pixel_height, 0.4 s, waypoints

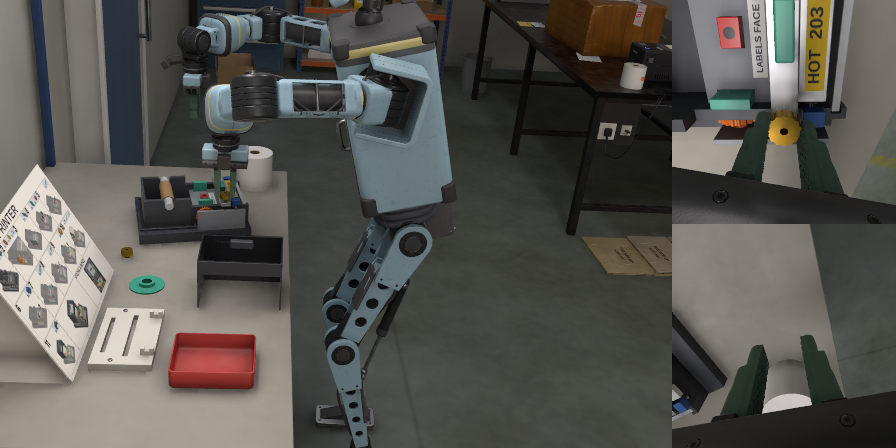R -355 757 2228, 0 100 0, 0 0 100, 30. L -223 842 1872, 0 100 -1, 100 0 2, 25. Base. Camera 959, 3 44 90, 100 -7 0

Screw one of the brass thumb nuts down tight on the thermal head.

R194112201500500500500 L224192115501611499475 B500500500
